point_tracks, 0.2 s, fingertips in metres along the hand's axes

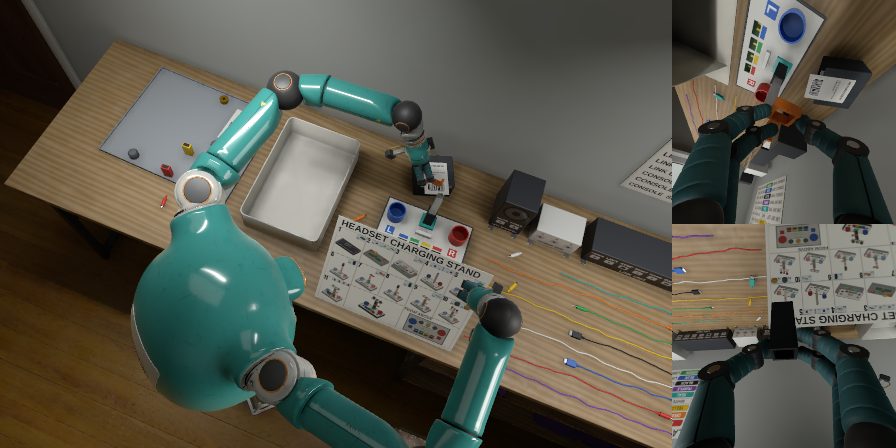R 324 157 1164, 13 -4 99, -92 -37 11, 23, tips 0 -20 145, 12 20 146, -12 20 146. L 244 -139 1422, 33 49 81, -2 -85 52, 21, tips 0 20 146, 12 -21 147, -12 -14 145. Base. Camera 1492, 6 -41 -91
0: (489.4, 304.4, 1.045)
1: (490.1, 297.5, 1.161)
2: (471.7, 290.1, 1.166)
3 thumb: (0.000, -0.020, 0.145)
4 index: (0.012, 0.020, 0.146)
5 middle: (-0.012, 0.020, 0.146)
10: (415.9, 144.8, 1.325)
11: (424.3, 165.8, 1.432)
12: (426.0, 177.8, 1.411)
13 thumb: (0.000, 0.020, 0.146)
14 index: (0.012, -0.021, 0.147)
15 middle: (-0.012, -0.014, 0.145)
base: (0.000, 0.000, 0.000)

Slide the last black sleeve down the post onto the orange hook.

0: (489.4, 304.5, 1.044)
1: (486.9, 296.2, 1.162)
2: (474.8, 291.4, 1.165)
3 thumb: (0.000, -0.007, 0.140)
4 index: (0.012, 0.009, 0.143)
5 middle: (-0.012, 0.009, 0.143)
10: (428.0, 155.5, 1.324)
11: (440.3, 178.1, 1.423)
12: (441.7, 185.4, 1.408)
13 thumb: (0.000, 0.012, 0.143)
14 index: (0.012, -0.009, 0.143)
15 middle: (-0.012, -0.011, 0.144)
